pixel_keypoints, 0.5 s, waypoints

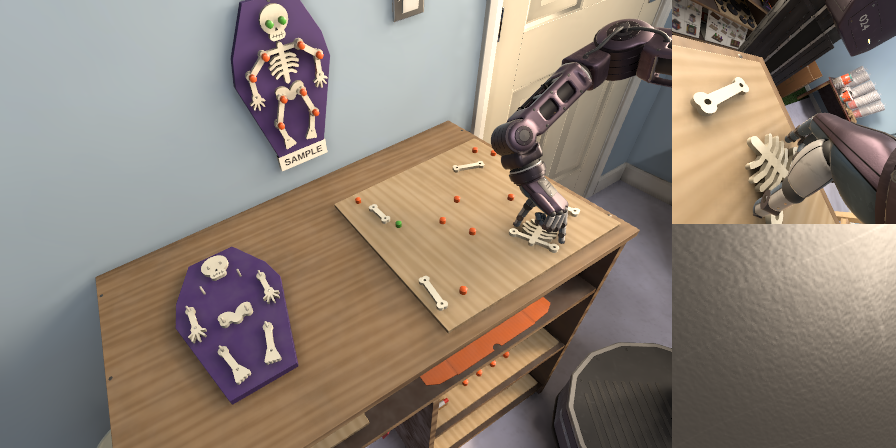R 418 13 801, -1 83 56, 75 38 -54, 53, tips 12 -5 104, 13 84 106, 5 37 62, -8 34 55, -18 32 50. Base. Camera 640, -13 -71 -69

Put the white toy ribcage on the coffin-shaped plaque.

R720430501685499498718517504t500506500i500495500m500500499l500500500
